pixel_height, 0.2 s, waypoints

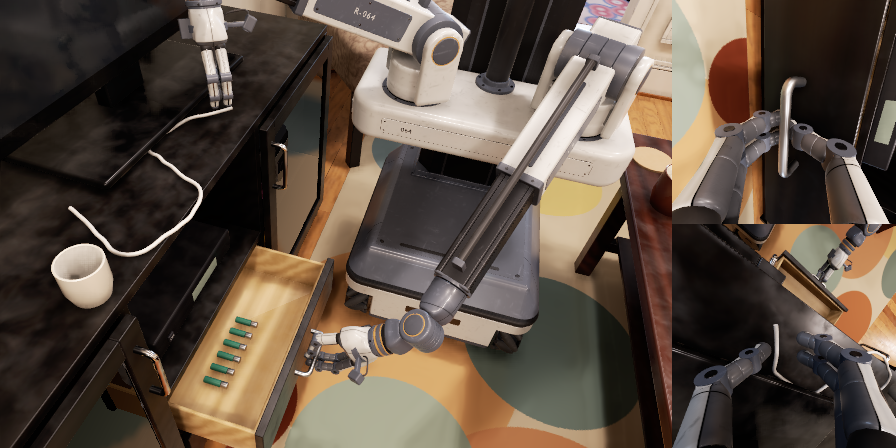R -180 495 809, 11 95 -29, 32 -31 -90, 28, tips 0 -23 146, 12 22 147, -12 22 147. L 9 921 542, -80 59 11, -57 -80 18, 0, tips 0 5 143, 12 -3 143, -12 -3 143. Camera 960, 4 71 71, 100 -6 0

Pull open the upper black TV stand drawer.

R217095465500500500501t500500500i500500500m500500500 L337363038500500500500t500491496i500504498m500504498
